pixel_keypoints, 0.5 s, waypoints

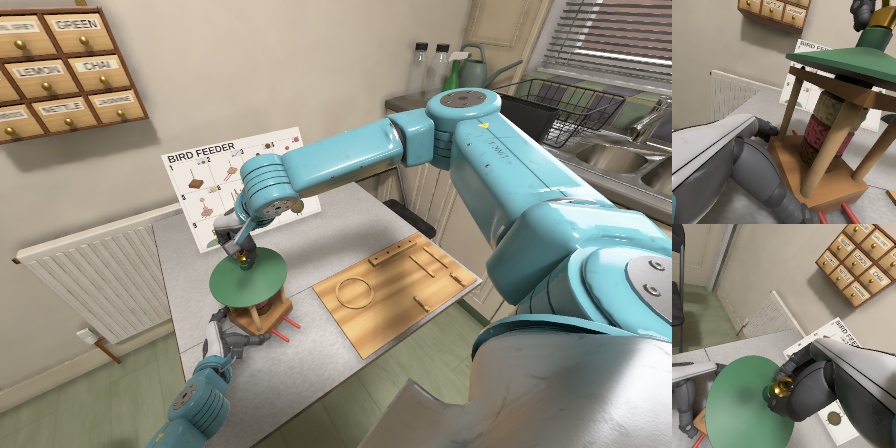R -184 64 545, 1 75 66, -82 -36 43, 20, tips 14 29 124, 22 64 125, 4 65 125. L -208 230 644, 46 -4 89, 84 36 -41, 96, tips 15 15 120, 22 -107 123, 5 -106 126. Base. Head -45 41. Camera 1369, 0 -76 -65

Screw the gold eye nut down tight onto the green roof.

R393473505420542524396548481t500500500i500501500m500501500 L366678501428663502395629499t499495501i497509502m500508501 E501500
